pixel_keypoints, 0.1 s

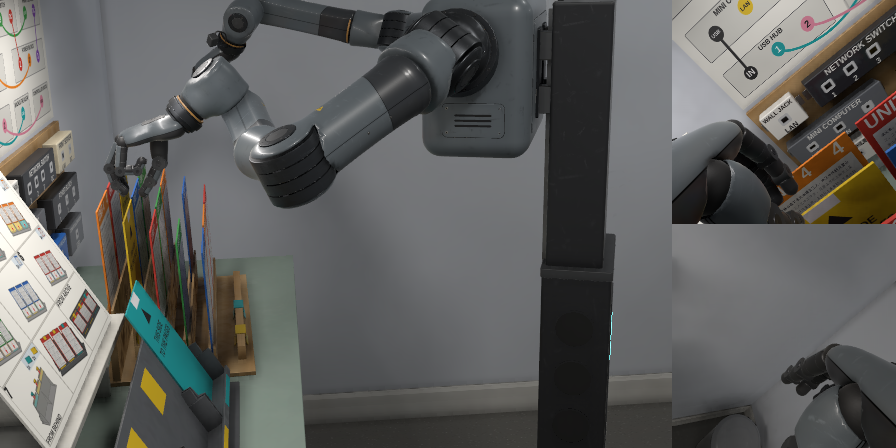R -283 -274 2152, 4 96 28, -75 -16 64, 96, tips 17 -13 122, 29 106 123, 6 107 125, -18 107 121. L -331 -61 1559, -20 95 23, 97 16 17, 15, tips 17 -31 124, 25 -63 125, 6 -62 124, -13 -41 66. Base. Camera 689, -4 -96 -28

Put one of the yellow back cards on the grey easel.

R371239500 L307346508308454508284448508t500500500i500499500m500500500r500500500 B500500500
